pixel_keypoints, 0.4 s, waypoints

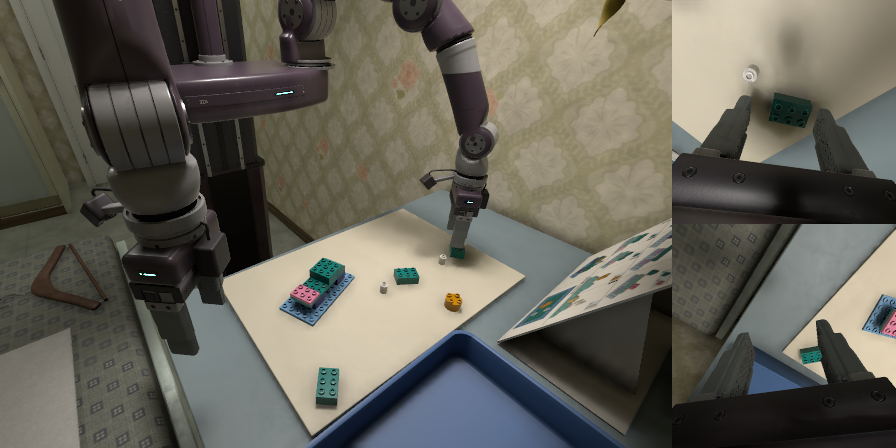R -161 110 382, -1 85 53, 10 -52 85, 64. L 281 22 762, -2 85 52, 20 -51 84, 64. Base. Camera 1269, 1 -85 -53

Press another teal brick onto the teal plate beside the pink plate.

R338511500 L634446515622501513624529515 B500500500
